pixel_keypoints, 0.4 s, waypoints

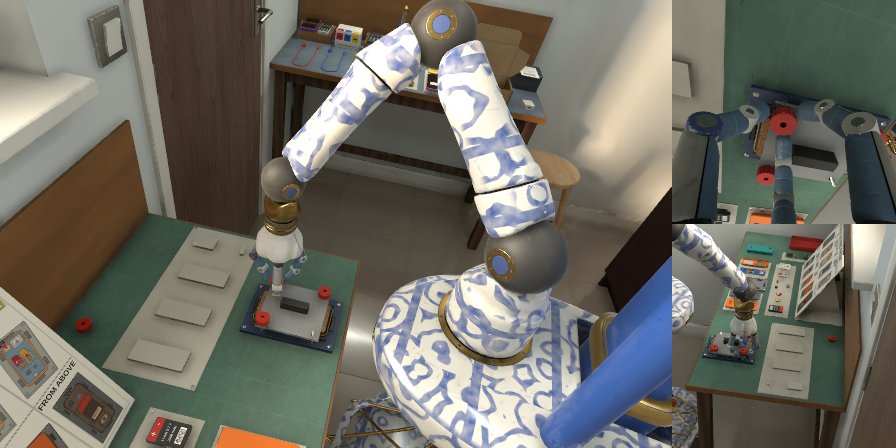R -119 112 888, -13 74 66, 89 39 -25, 33, tips 0 -25 147, 21 12 146, -21 12 146. Base. Camera 737, 13 -74 -66

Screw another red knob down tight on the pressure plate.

R444517500432573499450588501t500505500i496498500m504498500 B500500500
